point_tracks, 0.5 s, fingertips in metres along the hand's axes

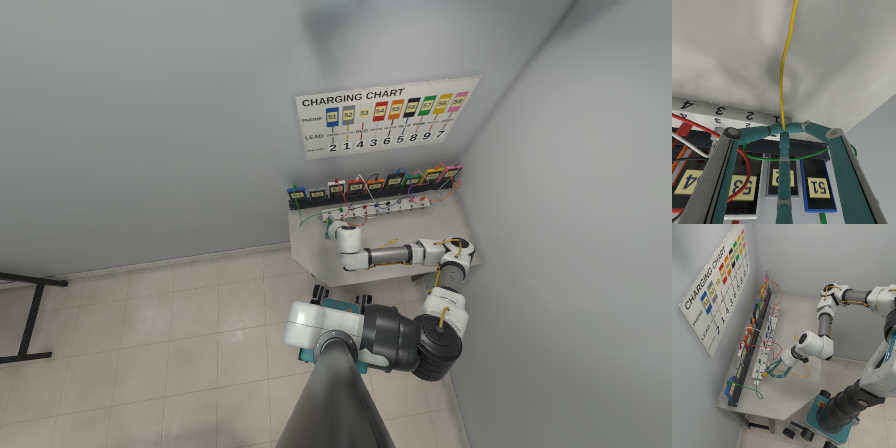R -22 5 1083, -22 -14 96, -96 -12 -24, 1, tips 0 -5 200, 6 5 200, -6 5 201. Base. Camera 1078, 0 -36 -93
0: (336.3, 228.9, 0.967)
1: (332.3, 224.5, 1.085)
2: (327.6, 223.9, 1.080)
3 thumb: (0.000, -0.005, 0.200)
4 index: (0.006, 0.005, 0.200)
5 middle: (-0.006, 0.005, 0.201)
base: (0.000, 0.000, 0.000)

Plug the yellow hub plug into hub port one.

0: (331.2, 216.4, 0.955)
1: (333.6, 223.5, 1.073)
2: (327.4, 221.3, 1.074)
3 thumb: (0.000, 0.009, 0.195)
4 index: (-0.009, -0.006, 0.193)
5 middle: (0.010, -0.006, 0.193)
